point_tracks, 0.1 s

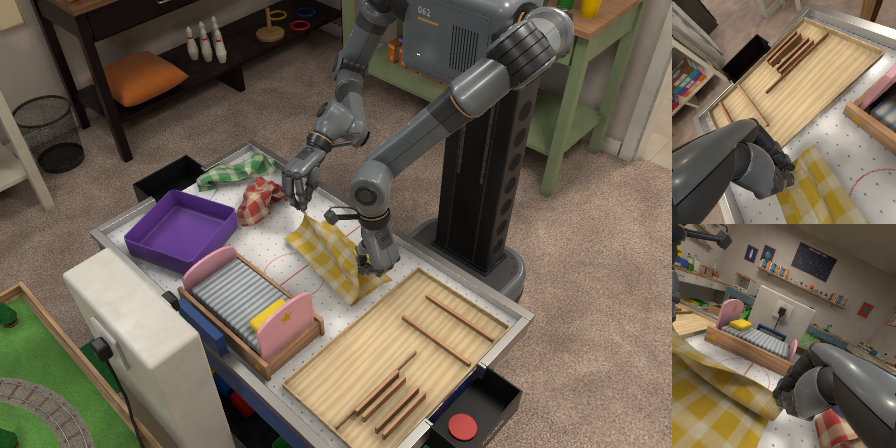R -79 -47 1467, -4 94 34, -73 20 -65, 0, tips 14 44 122, 24 48 124, 6 50 127, -13 47 121. L 60 93 1326, -28 39 88, -59 -79 16, 0, tips 16 -39 124, 24 -50 125, 6 -48 125, -13 -47 121. Base. Camera 1070, -4 -72 -69
0: (303.0, 153.7, 1.427)
1: (305.1, 202.4, 1.474)
2: (298.6, 203.9, 1.461)
3: (0.014, 0.044, 0.122)
4: (0.024, 0.048, 0.124)
5: (0.006, 0.050, 0.127)
6: (-0.013, 0.047, 0.121)
10: (382.4, 246.4, 1.221)
11: (360.3, 262.5, 1.328)
12: (365.8, 270.0, 1.325)
13: (0.016, -0.039, 0.124)
14: (0.024, -0.050, 0.125)
15: (0.006, -0.048, 0.125)
16: (-0.013, -0.047, 0.121)
base: (0.000, 0.000, 0.000)

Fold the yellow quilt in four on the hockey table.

0: (312.6, 155.4, 1.444)
1: (311.7, 203.7, 1.490)
2: (305.2, 204.8, 1.477)
3: (0.020, 0.063, 0.113)
4: (0.023, 0.035, 0.119)
5: (0.006, 0.040, 0.121)
10: (386.8, 248.9, 1.231)
11: (364.8, 263.9, 1.339)
12: (370.0, 271.5, 1.336)
13: (0.020, -0.063, 0.113)
14: (0.023, -0.035, 0.118)
15: (0.006, -0.040, 0.121)
